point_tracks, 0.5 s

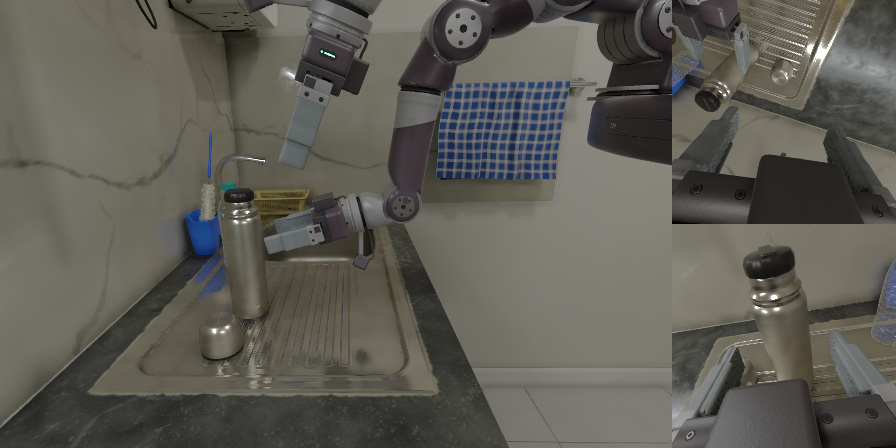R -104 18 664, -96 26 7, -1 -29 96, 94. L -46 -98 452, -35 84 41, 1 44 -90, 94. Camera 364, -3 -95 -30
0: (341.8, 216.0, 0.656)
1: (272.0, 244.3, 0.610)
2: (281.1, 223.9, 0.719)
10: (331.3, 39.7, 0.403)
11: (293.0, 156.0, 0.401)
12: (300.5, 132.2, 0.503)

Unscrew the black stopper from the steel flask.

0: (299.5, 228.5, 0.665)
1: (227.7, 257.7, 0.620)
2: (243.3, 235.2, 0.728)
10: (295.4, 92.1, 0.513)
11: (261.3, 182.1, 0.515)
12: (291.0, 163.3, 0.617)
